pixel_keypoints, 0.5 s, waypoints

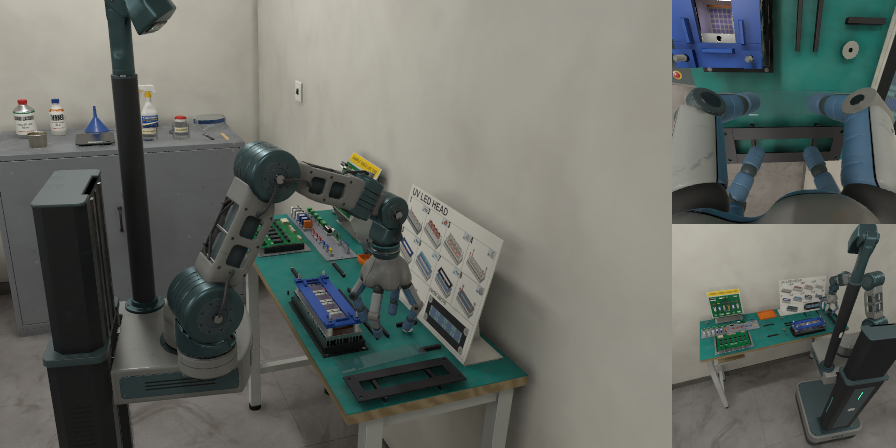R 109 211 1382, 3 93 38, 92 13 -38, 78, tips 0 -49 158, 48 0 157, 0 48 158, -48 0 158. Base. Camera 792, 3 -93 -36

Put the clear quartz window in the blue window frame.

R546621522526684521565697523t500501500i500500500m500500500r500500500 B500500500
